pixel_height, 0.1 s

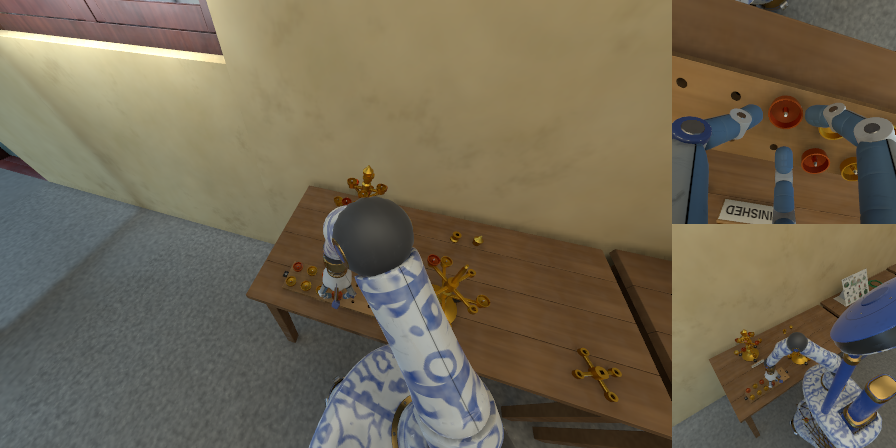R 5 764 332, 1 100 0, -84 1 54, 44, tips 0 -30 147, 26 15 146, -26 15 146. Base. Camera 828, 0 78 63, 100 0 0

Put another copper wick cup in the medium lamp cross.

R336292043500500501501t500500500i500500500m500500500 B500500500
